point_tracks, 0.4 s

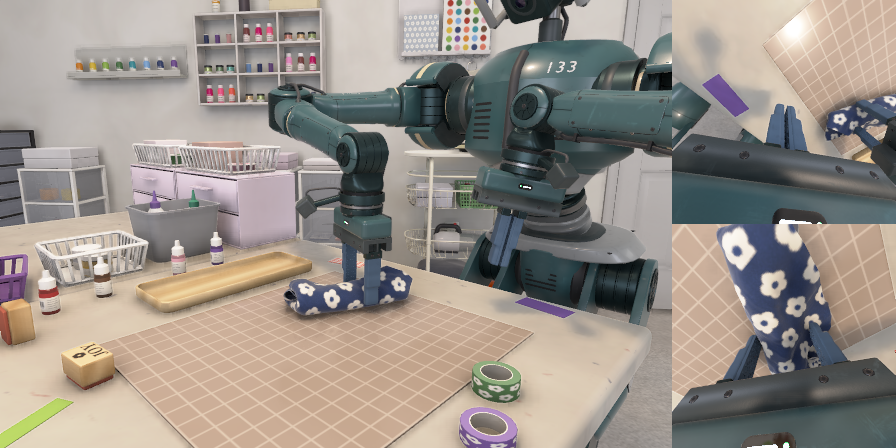R 38 99 707, 0 97 24, -38 -22 90, 66. L 237 47 652, -18 96 23, -98 -20 3, 2. Base. Camera 271, -1 -98 -21
0: (360.3, 211.6, 0.678)
1: (371.4, 296.4, 0.668)
2: (347.7, 277.3, 0.745)
10: (521.4, 174.1, 0.625)
11: (490.7, 253.8, 0.652)
12: (506.0, 256.9, 0.652)
base: (0.000, 0.000, 0.000)

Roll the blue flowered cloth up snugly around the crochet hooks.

0: (359.7, 217.9, 0.682)
1: (371.3, 301.6, 0.671)
2: (349.2, 284.9, 0.743)
10: (521.0, 174.3, 0.624)
11: (489.0, 253.9, 0.652)
12: (507.0, 257.4, 0.651)
